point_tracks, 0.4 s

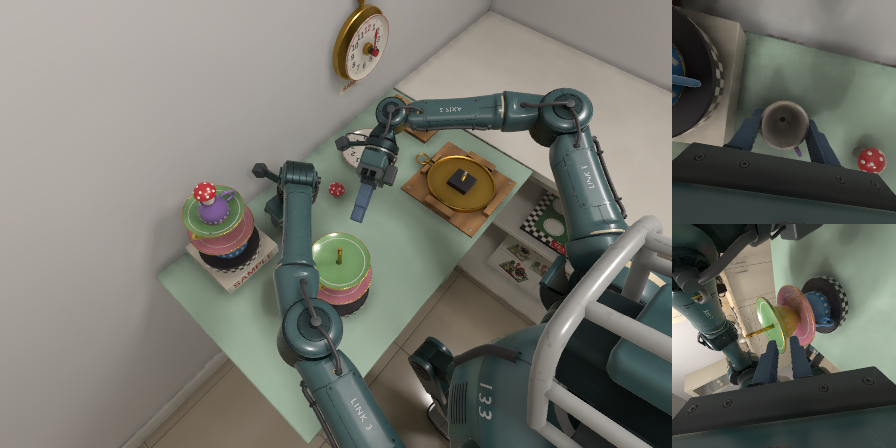R 43 -17 752, -33 95 1, 18 5 98, 18. L -119 -24 910, -23 30 93, 69 -62 37, 58. Base. Camera 1608, 1 -51 -86
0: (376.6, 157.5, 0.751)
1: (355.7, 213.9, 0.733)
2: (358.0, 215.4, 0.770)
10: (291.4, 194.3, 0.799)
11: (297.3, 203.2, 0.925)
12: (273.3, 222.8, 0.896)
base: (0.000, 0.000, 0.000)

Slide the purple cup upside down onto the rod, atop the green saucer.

10: (294.7, 179.2, 0.734)
11: (298.4, 185.7, 0.859)
12: (275.9, 204.4, 0.839)
